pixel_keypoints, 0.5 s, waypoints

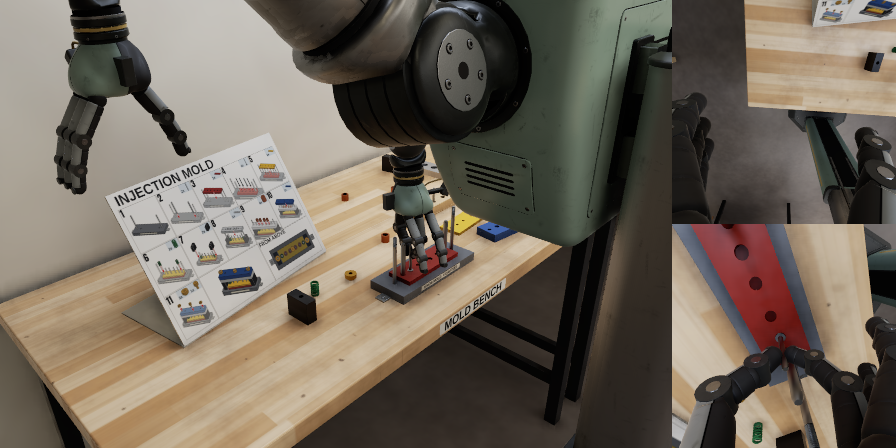R 154 53 1172, 8 93 36, 44 29 -85, 1, tips 0 -10 145, 23 77 145, 0 8 146, -23 77 145. L -263 -82 727, 4 89 45, 72 -33 60, 126, tips 0 76 145, 23 -74 147, 0 -74 147, -23 -74 147. Base. Camera 655, -4 -89 -45

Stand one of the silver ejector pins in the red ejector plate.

R572456501572537499576541503t500499500i500500500m500501500r500500500 L273259500 B500500500
